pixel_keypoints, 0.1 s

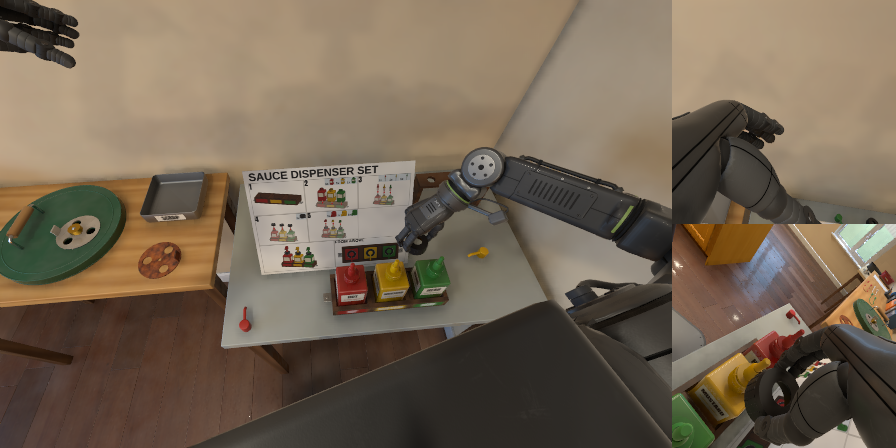R 175 38 626, 0 55 83, -94 29 -19, 41, tips 13 12 104, 20 65 105, 6 66 105, -9 36 47, -18 35 42. L -308 -209 329, 73 4 68, 44 73 -52, 81, tips 13 10 103, 18 -89 104, 3 -89 105, -11 -90 102, -24 -88 86. Base. Head -20 56. Camera 768, 0 -56 -83

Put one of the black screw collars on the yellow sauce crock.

R579491473574532479557548473t501514498i499495499m500491498r500500500l501499501 L095134501 B500500500
